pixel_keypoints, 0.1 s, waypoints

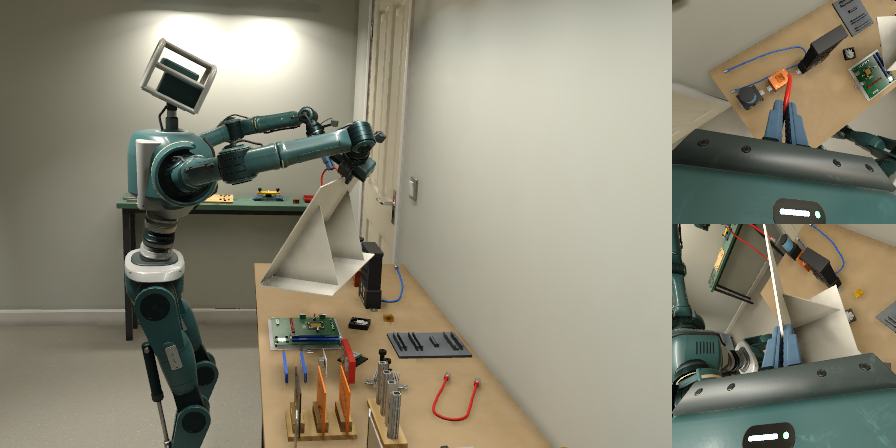R 29 -123 1751, -15 41 90, 80 59 -14, 3. L -19 -209 2371, 40 90 -14, -61 15 -78, 6. Base. Camera 740, 5 -97 -23

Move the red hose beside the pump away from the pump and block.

R518397501508428501512433501 L482370501493413503496413499 B499499501
